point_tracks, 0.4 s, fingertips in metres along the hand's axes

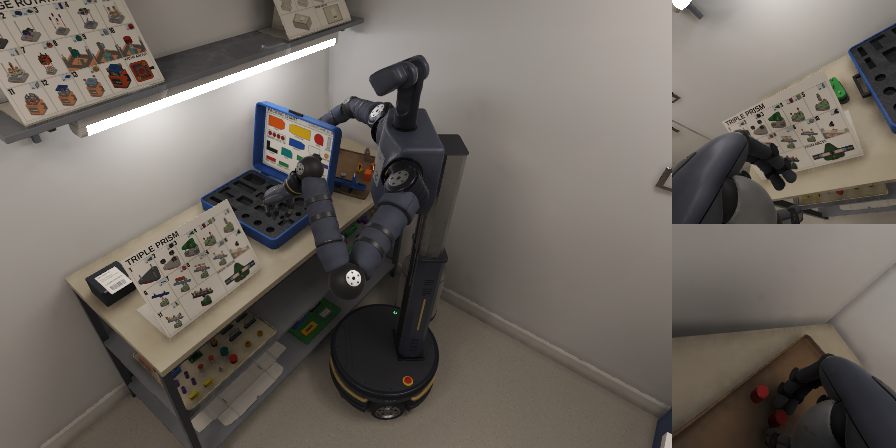R -161 -352 2253, -1 71 70, 7 -70 71, 21, tips 15 29 124, 24 65 125, 6 65 125, -10 40 66, -21 39 60. L -168 -25 1287, -2 77 64, 95 21 -22, 21, tips 15 -29 125, 24 -65 125, 7 -65 125, -10 -41 66, -21 -39 60. Base. Camera 1192, 2 -77 -64
0: (303.9, 137.4, 2.169)
1: (304.2, 159.0, 2.239)
2: (305.2, 154.5, 2.268)
3 thumb: (0.015, 0.029, 0.124)
4 index: (0.024, 0.065, 0.125)
5 middle: (0.006, 0.065, 0.125)
6 ring: (-0.010, 0.040, 0.066)
7 little: (-0.021, 0.039, 0.060)
10: (277.0, 181.8, 1.211)
11: (286.0, 216.2, 1.282)
12: (273.4, 213.4, 1.292)
13 thumb: (0.015, -0.029, 0.125)
14 index: (0.024, -0.065, 0.125)
15 middle: (0.007, -0.065, 0.125)
16 ring: (-0.010, -0.041, 0.066)
17 little: (-0.021, -0.039, 0.060)
base: (0.000, 0.000, 0.000)

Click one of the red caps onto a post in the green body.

0: (303.9, 137.4, 2.169)
1: (304.4, 158.3, 2.242)
2: (305.1, 155.1, 2.263)
3 thumb: (0.015, 0.033, 0.124)
4 index: (0.023, 0.057, 0.125)
5 middle: (0.006, 0.058, 0.125)
7 little: (-0.021, 0.039, 0.059)
10: (277.2, 181.8, 1.210)
11: (286.2, 216.2, 1.282)
12: (273.5, 213.4, 1.291)
13 thumb: (0.015, -0.028, 0.125)
14 index: (0.024, -0.066, 0.126)
17 little: (-0.022, -0.039, 0.059)
